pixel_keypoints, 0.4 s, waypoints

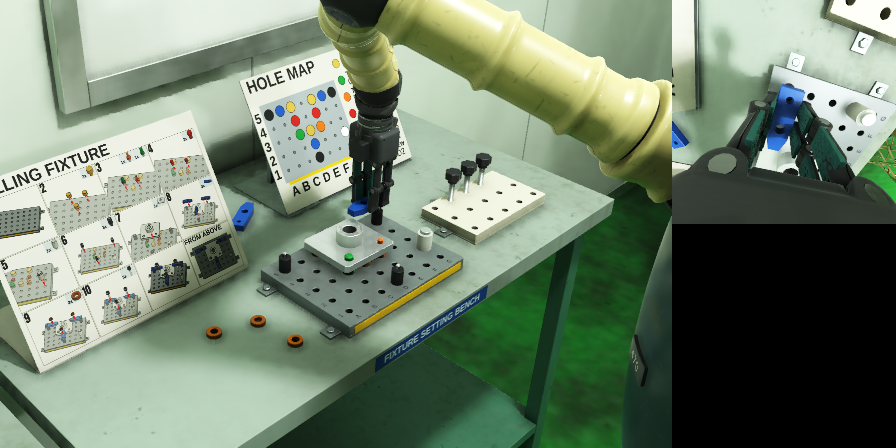R 65 -53 1648, -3 85 53, 71 40 -59, 28. Camera 913, 3 -85 -53

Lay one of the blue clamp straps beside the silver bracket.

R537374501529456496536462506
